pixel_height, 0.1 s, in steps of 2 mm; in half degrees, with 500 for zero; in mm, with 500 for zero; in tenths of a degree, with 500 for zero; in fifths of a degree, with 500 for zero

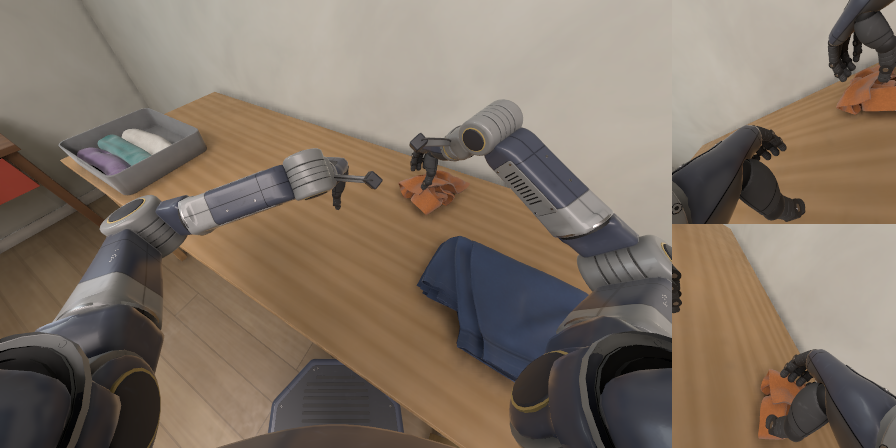R 227 396 476, 0 100 5, -11 -5 99, 57, tips 15 12 124, 21 84 126, 4 85 125, -13 85 121, -27 83 111. L 12 409 431, 11 97 20, -17 22 -96, 72, tips 15 -3 124, 21 -89 125, 4 -90 125, -13 -90 121, -28 -91 108. Base. Head 0 52. Camera 1342, 0 79 62, 100 0 0

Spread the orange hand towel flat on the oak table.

R431171473502497497502t500497500i500501500m500500500l499504499 L350190465508503499491t500497500i500501500m500503500r500500500l500500500 B500500500 E501500
